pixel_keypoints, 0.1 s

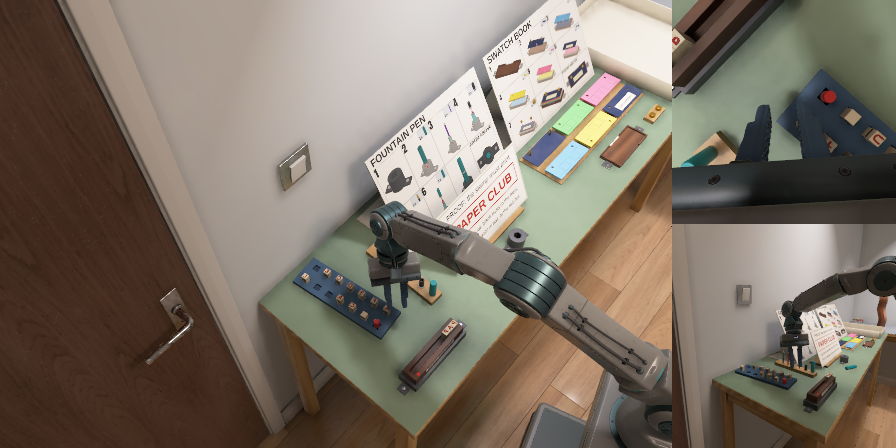R 140 181 1466, 12 84 53, -99 15 -2, 23. Base. Camera 1389, -7 -58 -81

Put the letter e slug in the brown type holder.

R538550505552599515536611510 B500500500
